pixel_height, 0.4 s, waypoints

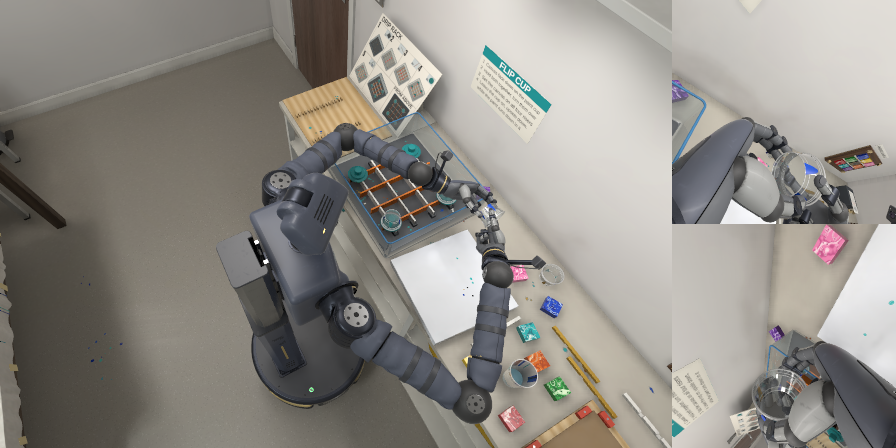R 454 1016 604, -3 -15 99, 35 92 15, 57, tips 14 9 124, 24 82 126, 6 79 125, -10 42 58, -22 41 52. L 443 1015 631, 54 8 -84, -79 -31 -53, 49, tips 15 -9 125, 24 -74 125, 7 -73 125, -10 -40 62, -21 -39 56. Base. Camera 1274, 0 87 50, 100 0 0

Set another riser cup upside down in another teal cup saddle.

R491217257500500500507t500496500i500504500m500505500r500499500l501499500 L486209259500500500485t500493500i500505499m500504499r500500497l501501499 B500500500
